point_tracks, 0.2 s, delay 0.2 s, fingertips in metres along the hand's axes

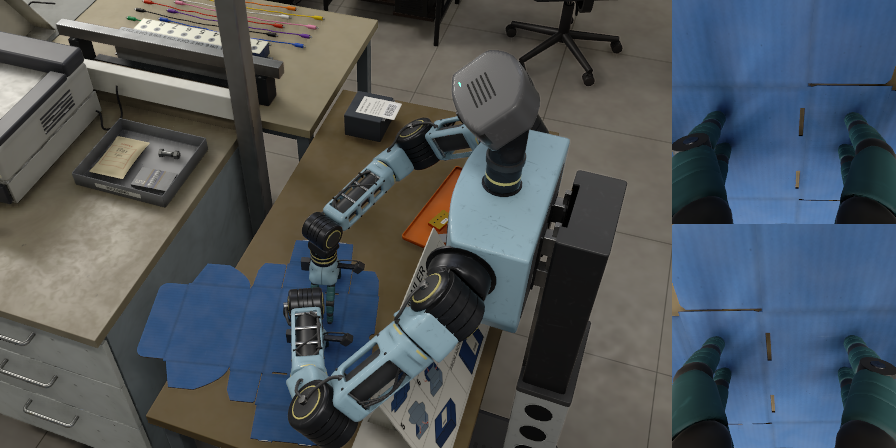R -23 168 1880, 3 69 73, -14 72 -68, 112, tips 18 -66 131, 19 67 131, -19 67 131, -19 -66 131. L -51 312 1745, 4 69 73, -14 72 -68, 112, tips 19 67 131, 19 -66 131, -19 -66 131, -19 67 130. Base. Camera 1491, -4 -69 -72
0: (323.2, 260.9, 1.793)
1: (329.4, 272.8, 1.925)
2: (321.0, 316.4, 1.835)
3 thumb: (0.018, -0.066, 0.131)
4 index: (0.019, 0.067, 0.131)
5 middle: (-0.019, 0.067, 0.131)
6 ring: (-0.019, -0.066, 0.131)
10: (308.3, 333.3, 1.658)
11: (307.0, 391.4, 1.700)
12: (316.4, 340.6, 1.789)
13 thumb: (0.019, 0.067, 0.131)
14 index: (0.019, -0.066, 0.131)
15 middle: (-0.019, -0.066, 0.131)
16 ring: (-0.019, 0.067, 0.130)
base: (0.000, 0.000, 0.000)

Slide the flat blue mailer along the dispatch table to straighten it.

0: (325.9, 245.2, 1.830)
1: (334.8, 258.3, 1.961)
2: (321.3, 299.7, 1.874)
3 thumb: (0.019, -0.066, 0.131)
4 index: (0.019, 0.066, 0.131)
5 middle: (-0.019, 0.066, 0.131)
10: (301.9, 313.1, 1.698)
11: (297.8, 370.2, 1.740)
12: (313.0, 322.5, 1.828)
13 thumb: (0.019, 0.066, 0.131)
16 ring: (-0.019, 0.065, 0.131)
